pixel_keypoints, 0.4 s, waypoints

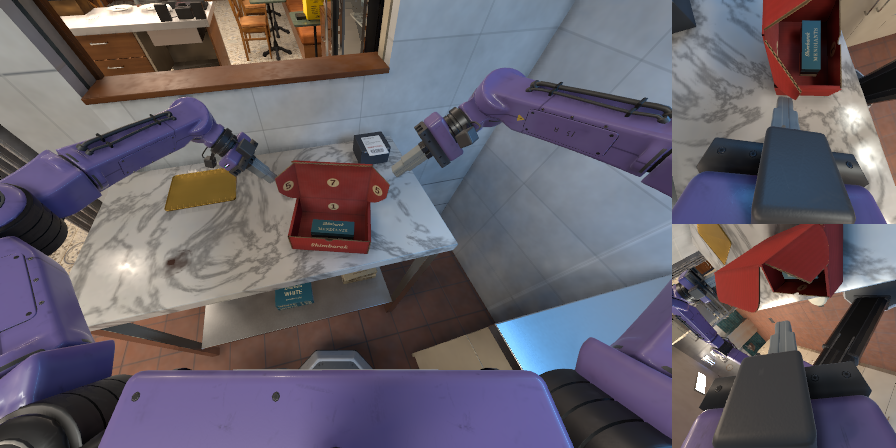R 142 -124 509, -72 50 49, 69 59 42, 0. L -183 -131 626, 64 48 60, -20 86 -47, 0. Base. Head 0 55. Camera 613, 0 -57 -82

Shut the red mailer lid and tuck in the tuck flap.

R609368525552403508566432540 L396385500 B500500500
